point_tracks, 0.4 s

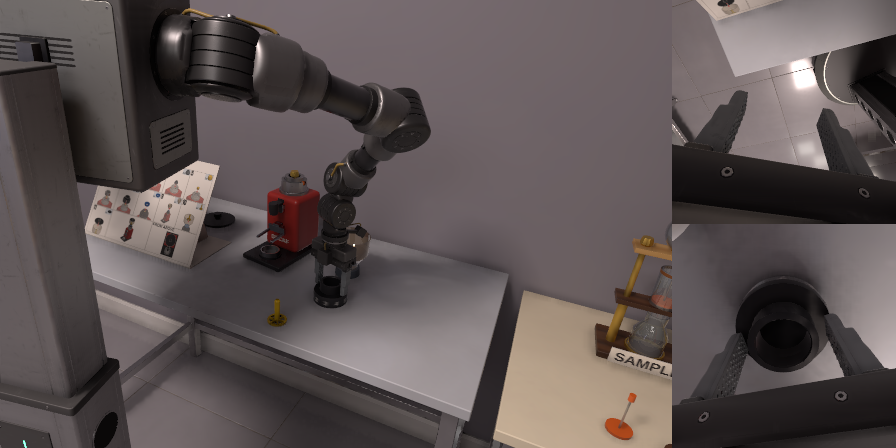R -12 156 1236, -6 91 42, 77 31 -56, 73. L -685 -214 1213, -6 91 42, 60 37 -71, 66. Base. Camera 703, 6 -91 -42
0: (333.2, 242.0, 1.186)
1: (316.9, 276.6, 1.262)
2: (344.5, 290.2, 1.210)
10: (57.4, 90.7, 1.163)
11: (69.5, 143.1, 1.183)
12: (62.8, 134.9, 1.244)
base: (0.000, 0.000, 0.000)

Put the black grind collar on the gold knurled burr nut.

0: (333.1, 241.9, 1.186)
1: (317.7, 276.9, 1.260)
2: (343.5, 289.7, 1.211)
